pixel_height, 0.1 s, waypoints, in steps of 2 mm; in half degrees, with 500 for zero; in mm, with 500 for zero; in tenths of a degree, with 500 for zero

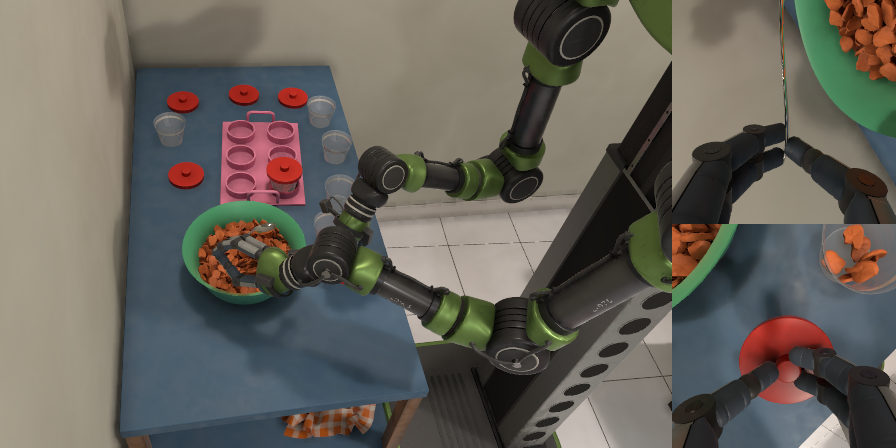R 125 984 769, -1 100 2, 62 -1 78, 10, tips 0 -13 143, 12 13 146, -12 15 145. L -115 880 687, -86 20 46, -2 90 -43, 0, tips 0 8 144, 12 -5 146, -12 -5 146. Base. Camera 1839, 8 75 66, 99 -11 0

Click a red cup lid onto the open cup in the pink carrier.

R341237445498502499490t500525486i500478490m500479491 L222252480499500500500t500476486i500524486m500524486
